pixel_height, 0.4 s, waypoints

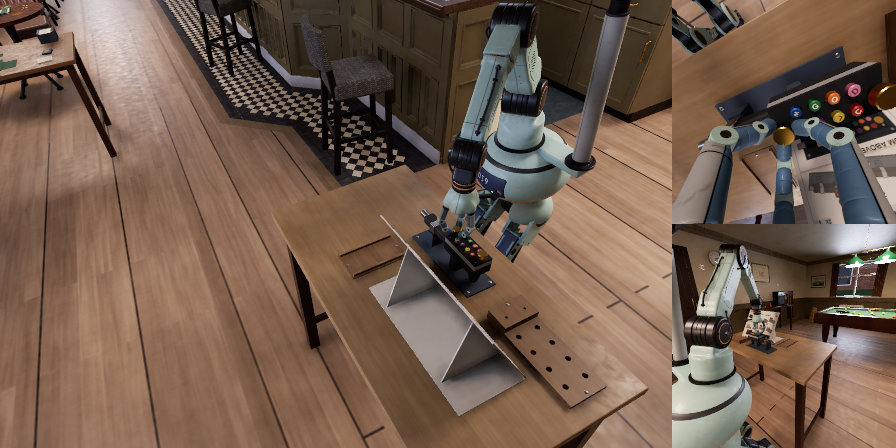R 275 871 905, 0 100 0, -48 0 -88, 20, tips 0 -18 146, 15 10 146, -15 9 146. Base. Camera 1003, -5 67 74, 100 8 0

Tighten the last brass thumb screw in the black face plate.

R456228133499599500485t500515493i481488489m519491489 B500500500
